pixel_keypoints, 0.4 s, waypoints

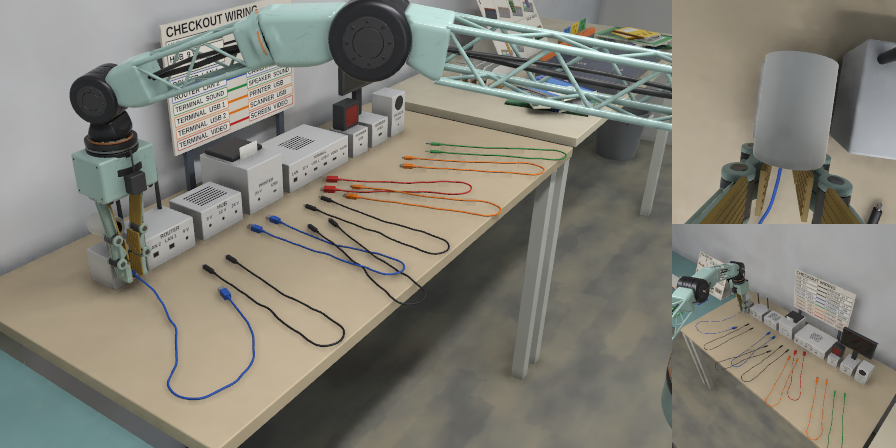R -389 79 1390, 0 88 47, 59 -38 71, 22. Base. Camera 1567, -1 -88 -47

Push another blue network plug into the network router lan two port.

R288473497288563497305550497 B500500500
